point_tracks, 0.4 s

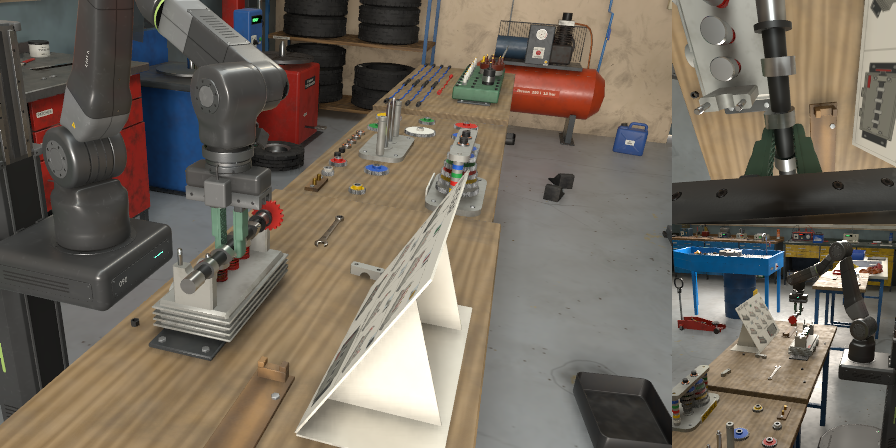R -154 33 900, -4 92 39, 96 15 -24, 19. Base. Camera 1400, 5 -92 -40
0: (227.5, 166.8, 0.853)
1: (217.5, 243.4, 0.905)
2: (241.7, 247.5, 0.895)
base: (0.000, 0.000, 0.000)

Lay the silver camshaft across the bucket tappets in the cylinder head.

0: (224.4, 126.9, 0.924)
1: (219.9, 200.5, 0.974)
2: (231.5, 202.4, 0.969)
